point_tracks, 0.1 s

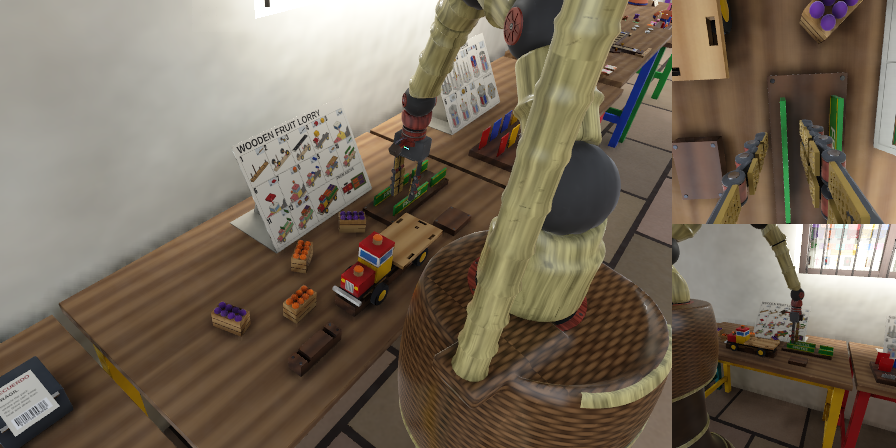R 197 -97 1402, -5 78 62, -76 -43 48, 37. Base. Camera 871, 4 -78 -62
0: (409.4, 153.2, 1.327)
1: (411.8, 193.4, 1.388)
2: (395.4, 185.6, 1.415)
base: (0.000, 0.000, 0.000)

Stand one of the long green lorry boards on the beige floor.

0: (408.1, 160.2, 1.340)
1: (410.5, 199.7, 1.401)
2: (394.3, 191.8, 1.429)
